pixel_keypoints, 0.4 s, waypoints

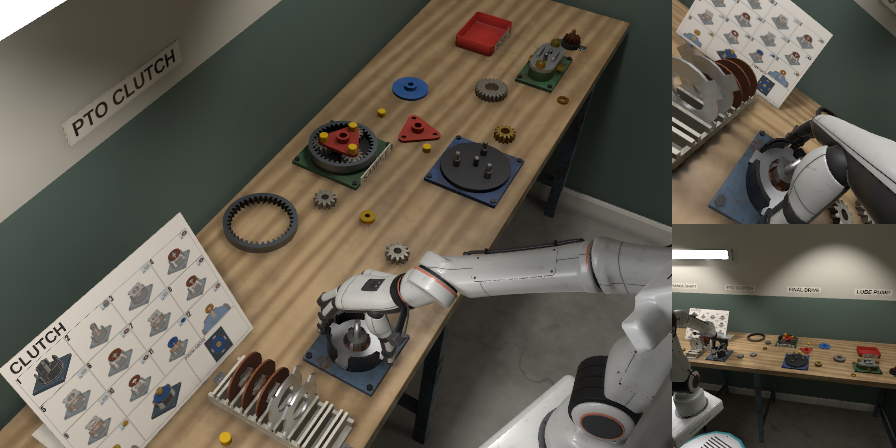R 43 231 1474, -3 69 72, -85 -40 35, 126, tips 21 -6 177, 34 141 178, 9 141 178, -15 61 80, -31 60 72. Base. Camera 1275, 0 -68 -73

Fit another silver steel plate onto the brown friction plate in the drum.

R523607491554690491489638493t500497500i500500500m500504500r500500500l501499501 B500500500
